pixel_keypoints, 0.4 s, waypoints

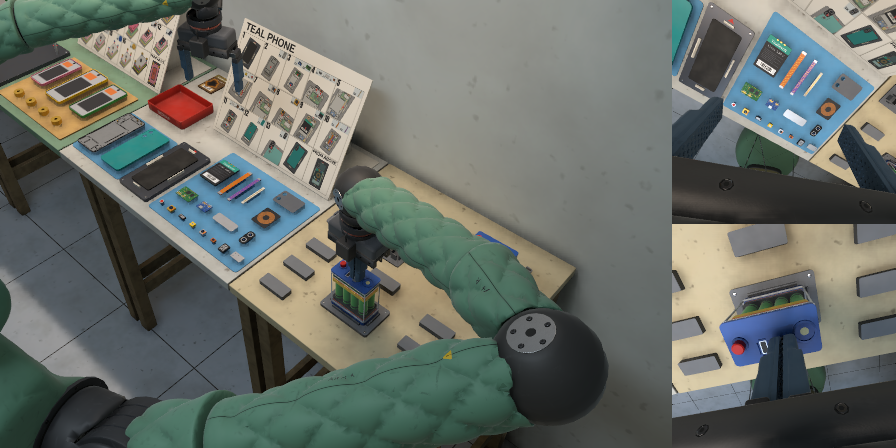R 41 93 1253, 0 70 71, 73 48 -48, 2. L -261 -309 1416, 0 71 71, 93 26 -26, 110. Camera 1882, 0 -70 -71

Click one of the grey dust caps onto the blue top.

R522510504517572502524579505 L370207499
